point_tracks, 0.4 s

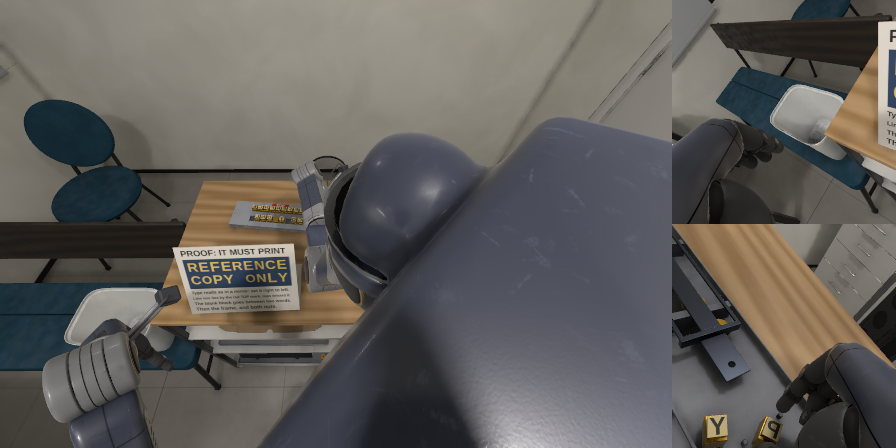R 37 29 877, 17 47 87, 62 64 -46, 16, tips 15 25 125, 15 68 126, 6 43 74, -10 40 66, -21 39 60. L -353 230 502, 0 59 81, 88 38 -28, 96, tips 15 12 123, 21 -106 124, 4 -106 125, -13 -107 122, -28 -104 102. Base. Head -62 54. Camera 771, 0 -59 -81
0: (341.1, 213.2, 0.773)
1: (343.1, 228.4, 0.885)
2: (350.1, 235.6, 0.868)
3: (0.015, 0.025, 0.125)
4: (0.015, 0.068, 0.126)
5: (0.006, 0.043, 0.074)
6: (-0.010, 0.040, 0.066)
7: (-0.021, 0.039, 0.060)
10: (97.2, 330.2, 0.405)
11: (165.6, 364.2, 0.486)
12: (122.1, 332.4, 0.518)
13: (0.015, 0.012, 0.123)
14: (0.021, -0.106, 0.124)
15: (0.004, -0.106, 0.125)
16: (-0.013, -0.107, 0.122)
17: (-0.028, -0.104, 0.102)
base: (0.000, 0.000, 0.000)
head: (-1.083, 0.943)

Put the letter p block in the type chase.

0: (341.7, 216.3, 0.786)
1: (343.6, 230.8, 0.898)
2: (350.5, 238.0, 0.881)
6: (-0.010, 0.040, 0.065)
7: (-0.021, 0.039, 0.059)
10: (96.9, 330.2, 0.405)
11: (165.5, 364.2, 0.486)
12: (122.0, 332.4, 0.518)
head: (-1.081, 0.942)
